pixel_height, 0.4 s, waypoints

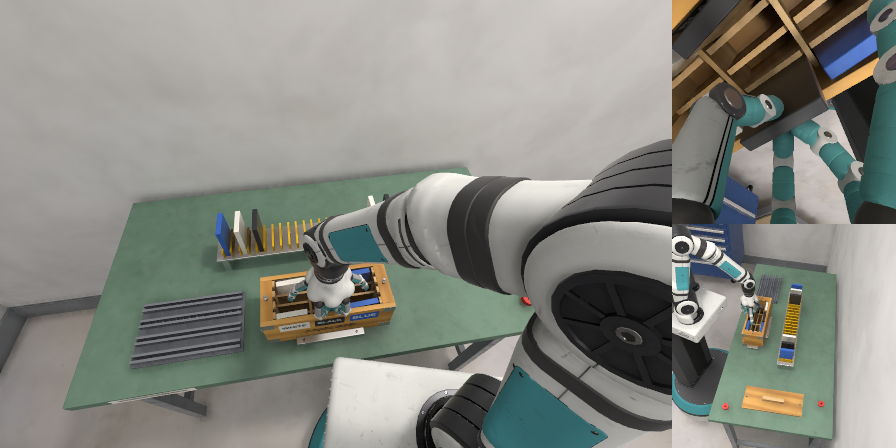R -12 671 290, 0 100 0, 16 0 -99, 12, tips 0 -15 144, 89 -29 145, 8 11 143, -9 11 143, -89 -29 145. Base. Camera 826, 0 79 62, 100 0 0

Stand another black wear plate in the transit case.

R329299168500500499488t500511494i500500500m498494497r501494497l500500500 B500500500
